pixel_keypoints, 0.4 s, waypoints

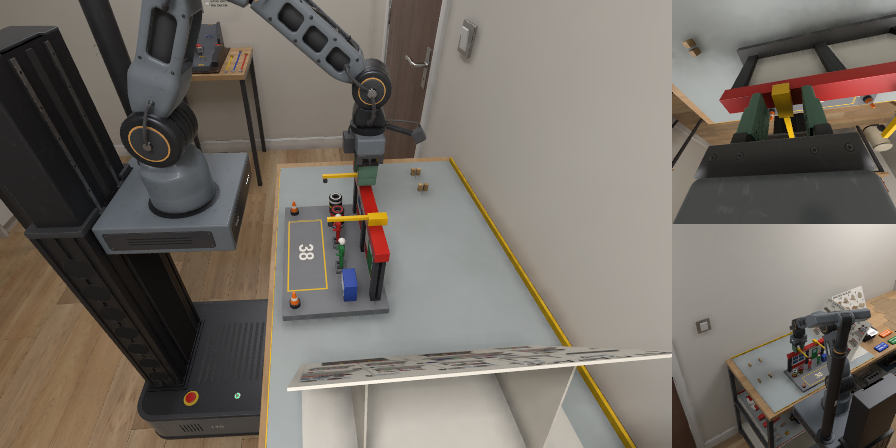R 62 -110 747, 0 74 67, 9 67 -74, 42. Base. Camera 609, 1 -74 -67

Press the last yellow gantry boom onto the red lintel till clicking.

R524296435 B500500500
